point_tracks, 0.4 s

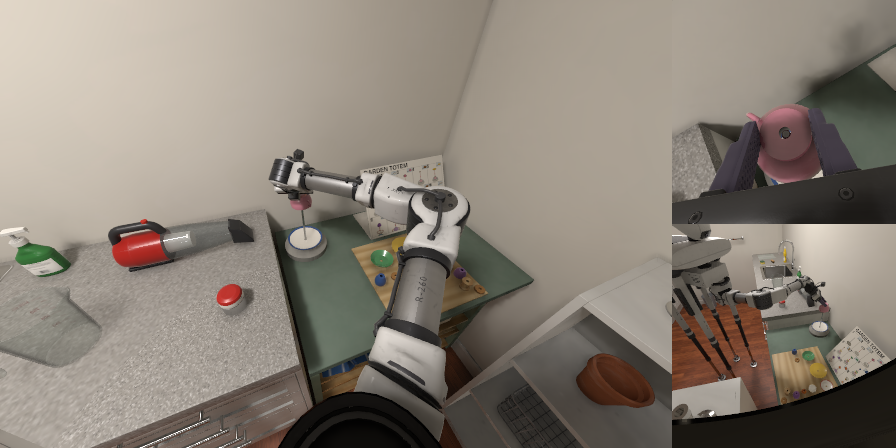R -126 -114 779, 1 4 100, 100 0 0, 43. Base. Head 14 40. Camera 691, 0 -76 -65
0: (291.9, 182.4, 0.659)
1: (289.6, 190.2, 0.779)
2: (307.8, 190.1, 0.779)
base: (0.000, 0.000, 0.000)
head: (0.236, 0.704)

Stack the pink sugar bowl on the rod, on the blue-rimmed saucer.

0: (293.8, 195.7, 0.689)
1: (292.7, 201.2, 0.809)
2: (307.5, 201.2, 0.809)
